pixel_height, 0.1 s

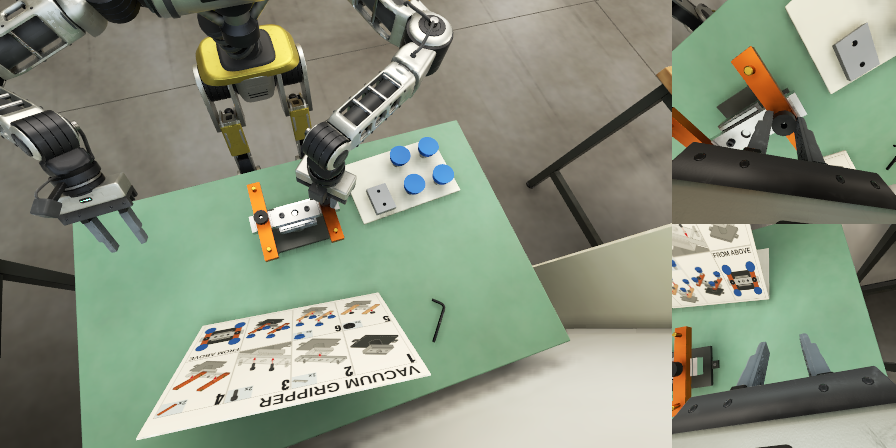R -378 575 160, 19 82 -54, -94 0 -34, 43. L 0 637 280, 0 100 0, 89 0 -45, 31. Base. Camera 762, 3 94 33, 100 -4 0

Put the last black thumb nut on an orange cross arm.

R126239187 L325198125500500500490 B500500500
